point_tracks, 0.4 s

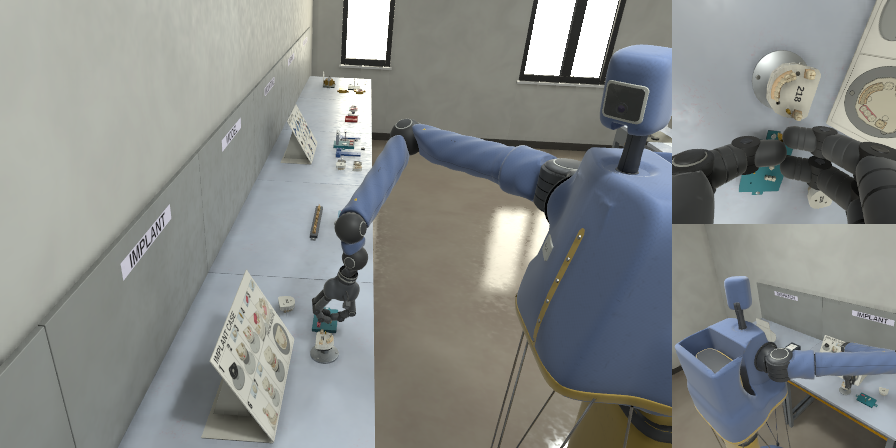R -22 304 1699, -29 78 55, -95 -18 -25, 0, tips 0 -9 158, 15 8 160, -15 7 159. Base. Camera 1139, 4 -89 -45
0: (339.4, 291.2, 1.632)
1: (331.2, 318.2, 1.701)
2: (325.3, 317.4, 1.696)
3: (0.000, -0.009, 0.158)
4: (0.015, 0.008, 0.160)
5: (-0.015, 0.007, 0.159)
base: (0.000, 0.000, 0.000)

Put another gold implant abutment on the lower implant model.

0: (339.9, 298.9, 1.613)
1: (331.2, 324.8, 1.685)
2: (325.2, 323.4, 1.682)
